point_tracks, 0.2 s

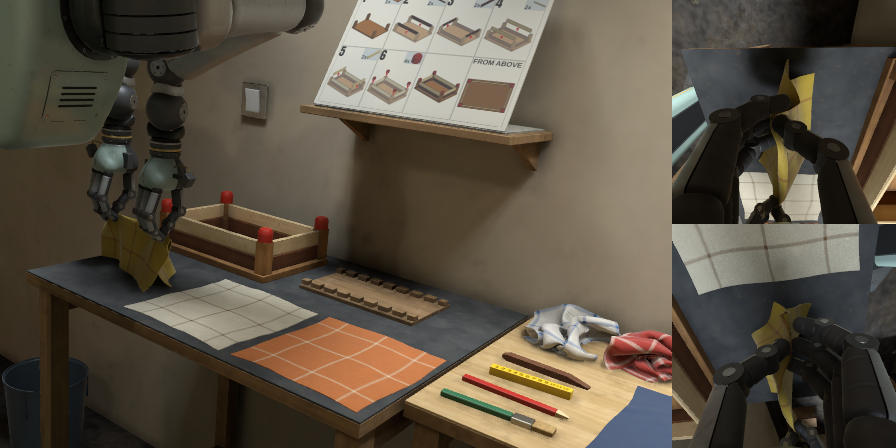R -338 13 1361, -10 97 23, -66 11 -74, 0, tips 0 -3 143, 23 18 145, 0 14 147, -23 6 145. L -465 -26 1470, -11 97 23, 66 -10 74, 0, tips 0 -3 142, 23 -3 144, 0 -20 146, -23 -13 145. Base. Camera 480, 9 -97 -24
0: (163.5, 168.7, 1.334)
1: (165.4, 229.0, 1.369)
2: (156.7, 230.2, 1.354)
3: (0.000, -0.003, 0.143)
4: (0.023, 0.018, 0.145)
5: (0.000, 0.014, 0.147)
6: (-0.023, 0.006, 0.145)
10: (115.3, 154.0, 1.443)
11: (117.7, 210.2, 1.478)
12: (109.1, 211.1, 1.463)
13: (0.000, -0.003, 0.142)
14: (0.023, -0.003, 0.144)
15: (0.000, -0.020, 0.146)
16: (-0.023, -0.013, 0.145)
base: (0.000, 0.000, 0.000)

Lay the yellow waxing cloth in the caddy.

0: (163.8, 161.3, 1.331)
1: (165.7, 221.9, 1.366)
2: (156.9, 223.0, 1.351)
3: (0.000, 0.006, 0.138)
4: (0.023, 0.017, 0.144)
5: (0.000, 0.005, 0.144)
6: (-0.023, 0.003, 0.144)
10: (115.5, 147.2, 1.440)
11: (117.8, 203.7, 1.475)
12: (109.3, 204.5, 1.460)
13: (0.000, -0.010, 0.138)
14: (0.023, -0.003, 0.143)
15: (0.000, -0.012, 0.144)
16: (-0.023, -0.011, 0.145)
